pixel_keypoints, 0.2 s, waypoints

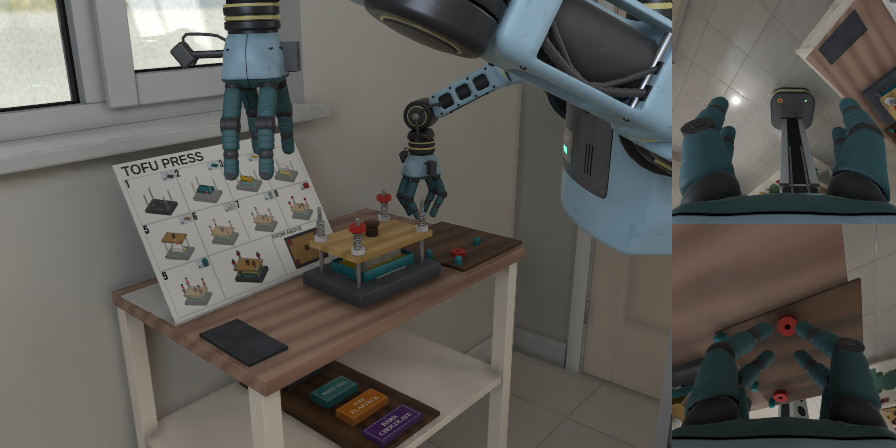R 197 -32 1451, 3 95 30, 92 -15 37, 22, tips 18 -19 131, 19 19 131, -19 19 131, -19 -19 131. L -84 -79 716, 3 95 31, 10 -31 95, 112, tips 19 66 131, 19 -66 131, -19 -66 131, -19 66 131. Base. Camera 489, -3 -95 -31

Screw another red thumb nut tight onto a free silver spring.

R585406504578483505591480503i500501500m500500500r500500500 L418233499 B500500500
